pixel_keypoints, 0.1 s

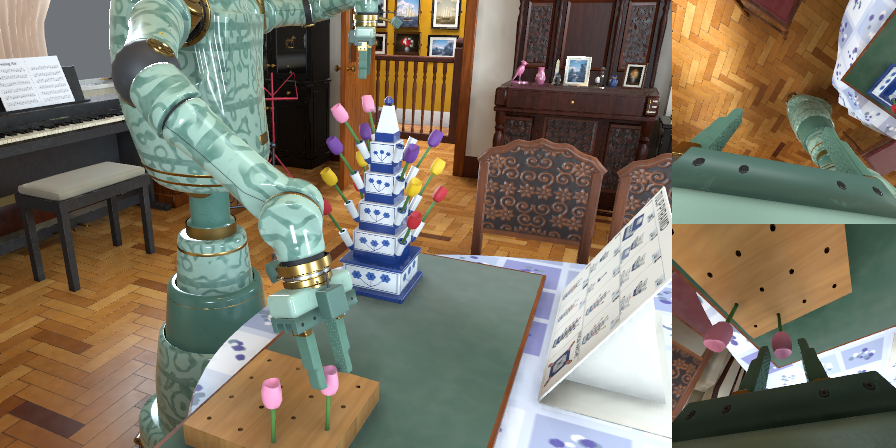R -7 190 732, 23 97 12, 66 -25 71, 39. L 80 -423 1578, -1 94 34, -14 34 -93, 110. Base. Camera 568, 1 -94 -34

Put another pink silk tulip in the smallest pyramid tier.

R471602508477747508507718507 B500500500
